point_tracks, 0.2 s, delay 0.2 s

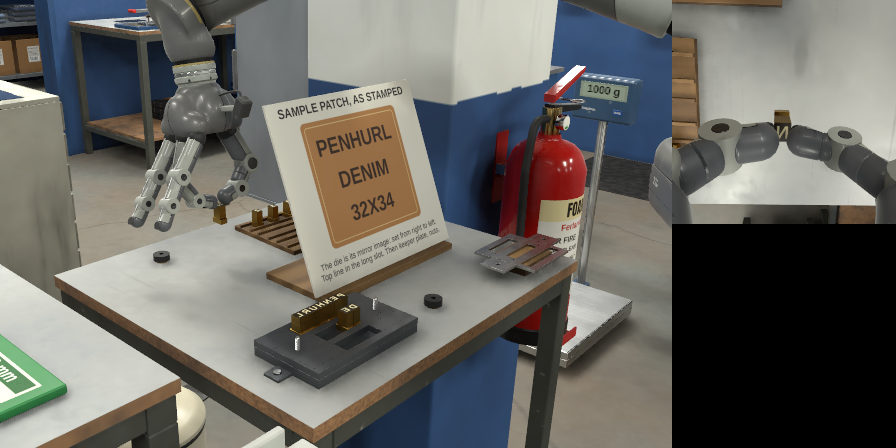R -173 -29 1080, 14 97 21, -70 25 -67, 5, tips 0 -16 158, 30 112 167, 0 12 161, -30 116 164. Base. Camera 446, 1 -94 -35
0: (202.8, 121.6, 1.055)
1: (223.7, 201.2, 1.088)
2: (210.3, 205.0, 1.072)
3: (0.000, -0.016, 0.158)
4: (0.030, 0.112, 0.167)
5: (0.000, 0.012, 0.161)
6: (-0.030, 0.116, 0.164)
base: (0.000, 0.000, 0.000)

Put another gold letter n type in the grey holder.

0: (176.0, 137.1, 0.964)
1: (196.3, 223.8, 0.998)
2: (184.0, 227.4, 0.985)
3: (0.000, -0.014, 0.157)
4: (0.030, 0.113, 0.167)
5: (0.000, 0.008, 0.158)
6: (-0.030, 0.116, 0.165)
